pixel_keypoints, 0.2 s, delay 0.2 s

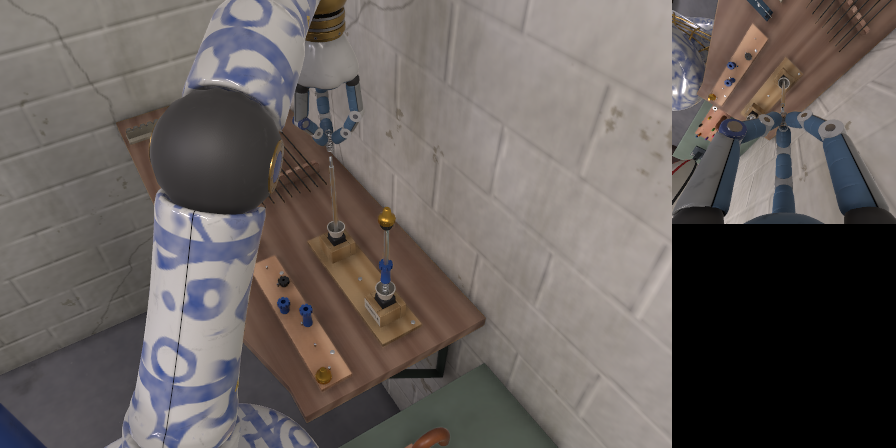R -11 -131 765, 5 71 70, 76 -48 44, 7, tips 0 -12 147, 10 5 146, -11 6 146. Camera 699, -5 -71 -70

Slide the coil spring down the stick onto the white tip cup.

R487267518487384518498375514t500503499i496498498m504497497
